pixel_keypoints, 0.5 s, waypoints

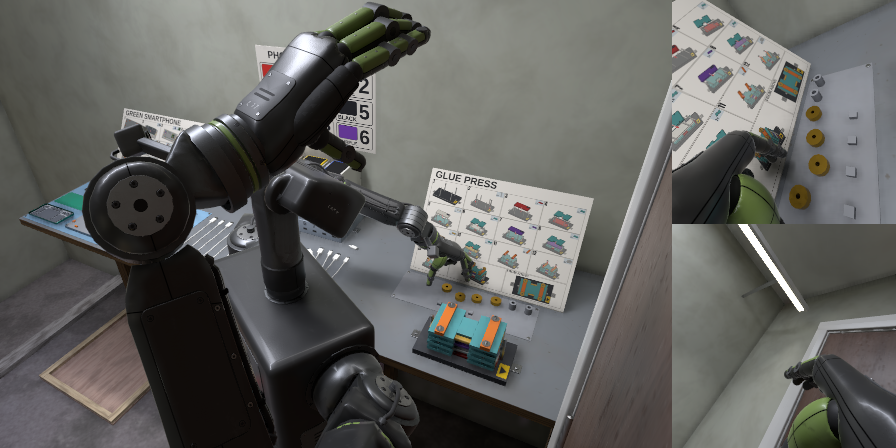R 34 -111 434, 73 -2 68, 28 -90 -33, 96, tips 15 -12 123, 21 106 124, 4 106 125, -13 107 122, -28 104 102. L 305 149 1328, 5 83 55, -98 15 -13, 92, tips 15 7 124, 23 -99 126, 6 -102 125, -9 -41 66, -21 -39 59. Base. Camera 920, -4 -83 -55

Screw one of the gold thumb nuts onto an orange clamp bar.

R425274500t500500500 L614531503599587505621581500t500471500i500522499m500524500r500500499l500500500
